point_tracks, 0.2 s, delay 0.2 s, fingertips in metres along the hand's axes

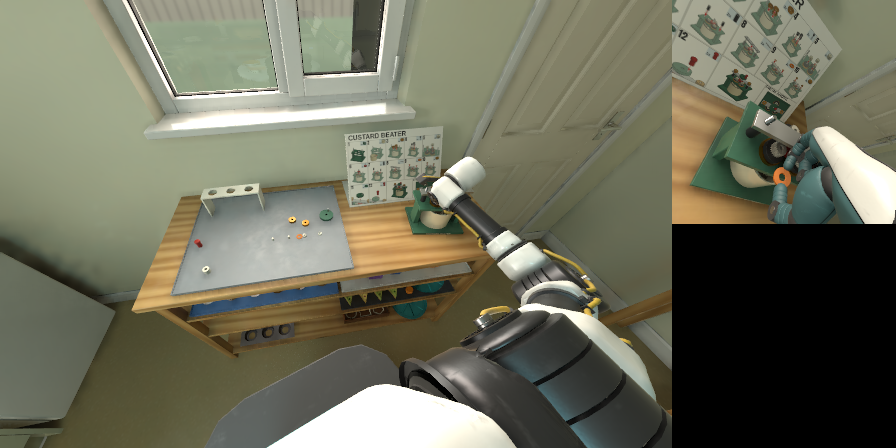R 377 -68 783, 18 69 70, 25 -72 64, 9, tips 18 29 107, 18 63 108, 6 44 65, -10 42 58, -22 40 53. Base. Head -25 48. Camera 1542, 0 -67 -74
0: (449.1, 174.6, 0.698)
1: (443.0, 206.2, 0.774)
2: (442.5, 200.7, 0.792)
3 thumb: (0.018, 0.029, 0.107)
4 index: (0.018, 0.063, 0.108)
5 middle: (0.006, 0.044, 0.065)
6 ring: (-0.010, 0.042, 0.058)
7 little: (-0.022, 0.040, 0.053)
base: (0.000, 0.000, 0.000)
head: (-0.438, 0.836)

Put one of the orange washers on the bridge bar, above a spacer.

0: (447.7, 176.0, 0.707)
1: (441.9, 206.4, 0.784)
2: (441.5, 202.6, 0.797)
3 thumb: (0.018, 0.032, 0.105)
4 index: (0.018, 0.058, 0.106)
